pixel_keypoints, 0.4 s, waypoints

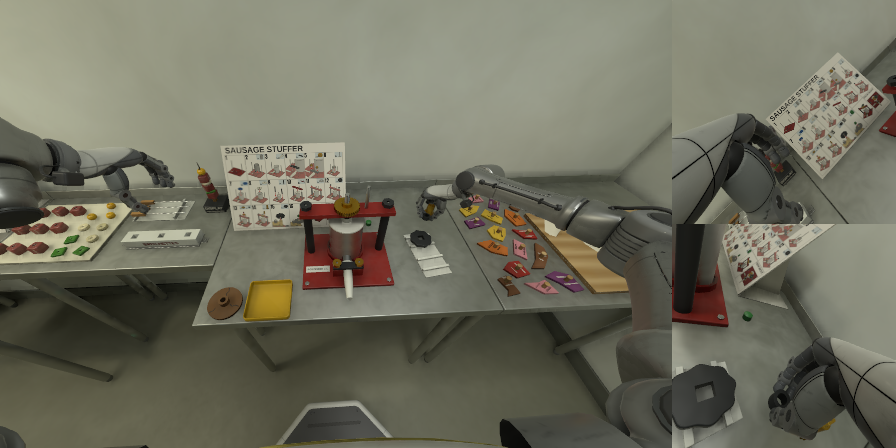R 335 -32 839, 0 69 72, -74 -48 46, 17, tips 16 33 134, 25 67 135, 6 66 135, -11 44 62. L -405 -66 510, 4 56 83, -21 82 -54, 60, tips 12 -13 134, 25 -89 135, 7 -89 136, -11 -90 132. Base. Head -3 46. Camera 637, 0 -69 -72

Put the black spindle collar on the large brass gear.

R593407434585454444579450437t500518494i498489496m500492497r500502498 L274388500t500501500m500499500r500500500 B500500500
